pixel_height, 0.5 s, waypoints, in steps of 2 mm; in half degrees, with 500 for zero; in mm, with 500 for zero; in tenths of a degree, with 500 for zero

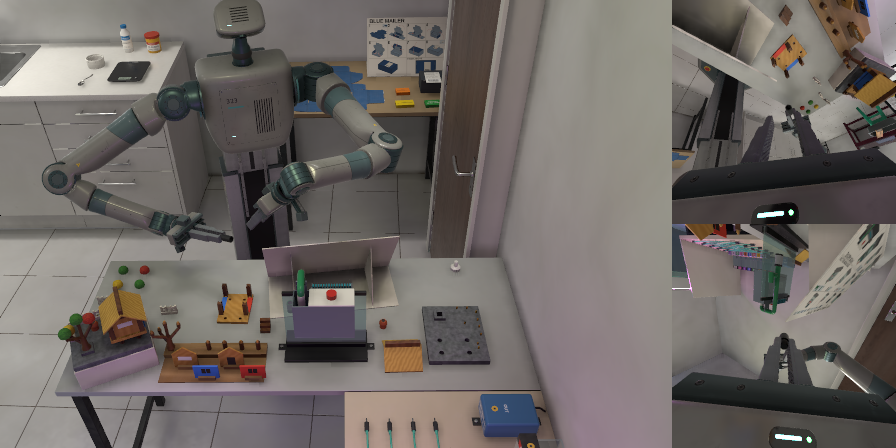R -389 1243 1470, 86 -17 -49, 50 0 87, 13. L -252 1124 1397, -51 80 32, -61 -7 -79, 38. Base. Camera 1491, -1 63 77, 100 2 0

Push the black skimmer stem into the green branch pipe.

R219236124500500500487 L227236132530482505500 B500500500
